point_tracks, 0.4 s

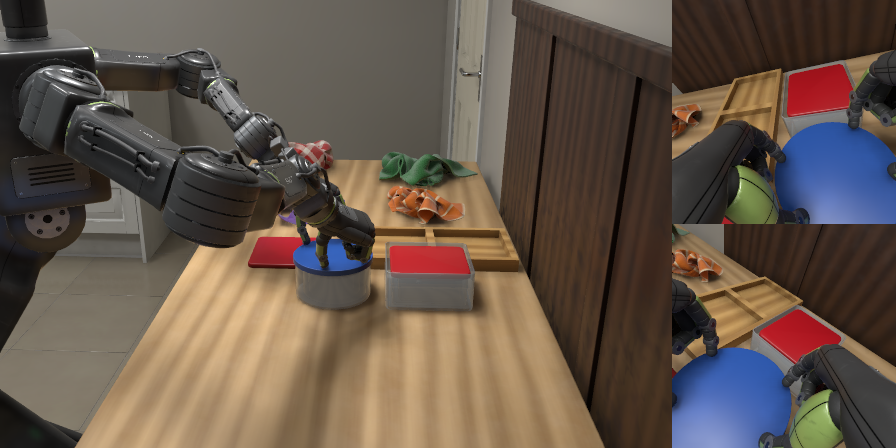R 15 60 1208, -8 75 66, 95 -13 27, 36, tips 16 11 124, 15 82 125, 6 43 74, -10 40 66, -21 39 59. L -22 21 1307, 12 99 5, -95 13 -28, 36, tips 16 -11 124, 15 -82 125, 6 -44 74, -9 -40 66, -21 -39 59. Base. Camera 591, 0 -93 -37
0: (350.6, 204.4, 1.130)
1: (328.3, 259.8, 1.201)
2: (359.1, 255.1, 1.216)
3: (0.016, 0.011, 0.124)
4: (0.015, 0.082, 0.125)
5: (0.006, 0.043, 0.074)
6: (-0.010, 0.040, 0.066)
7: (-0.021, 0.039, 0.059)
10: (316.0, 170.8, 1.301)
11: (309.1, 236.3, 1.299)
12: (337.8, 232.4, 1.315)
13: (0.016, -0.011, 0.124)
14: (0.015, -0.082, 0.125)
15: (0.006, -0.044, 0.074)
16: (-0.009, -0.040, 0.066)
17: (-0.021, -0.039, 0.059)
base: (0.000, 0.000, 0.000)

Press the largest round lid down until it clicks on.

0: (349.4, 211.7, 1.134)
1: (327.4, 266.5, 1.205)
2: (357.7, 261.9, 1.220)
3: (0.015, 0.012, 0.124)
4: (0.015, 0.081, 0.125)
10: (315.1, 176.9, 1.304)
11: (308.6, 242.2, 1.303)
12: (336.8, 238.2, 1.318)
13: (0.015, -0.013, 0.125)
16: (-0.009, -0.040, 0.065)
17: (-0.022, -0.039, 0.059)
